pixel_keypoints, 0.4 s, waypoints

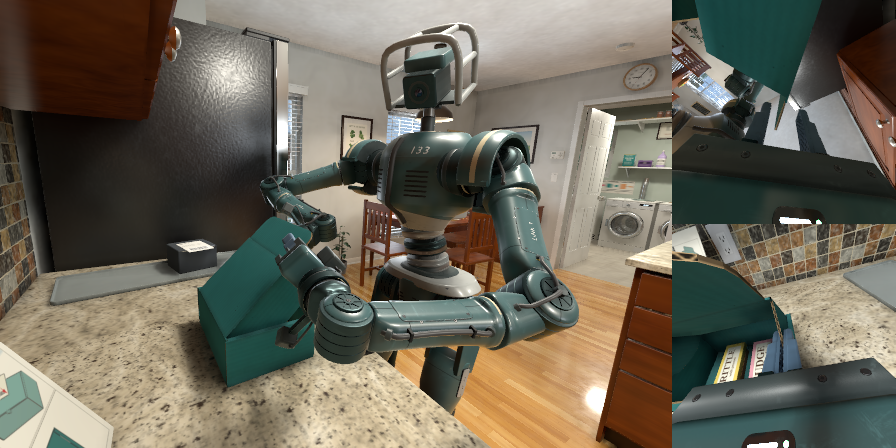R -196 89 702, -80 38 -46, -55 -18 81, 2. L -66 43 527, -36 -36 86, -57 -65 -51, 36. Base. Camera 1266, 3 -98 -19

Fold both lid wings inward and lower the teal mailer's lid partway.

R459524500417557504413555496 L480587515450518512470547512 B500500500
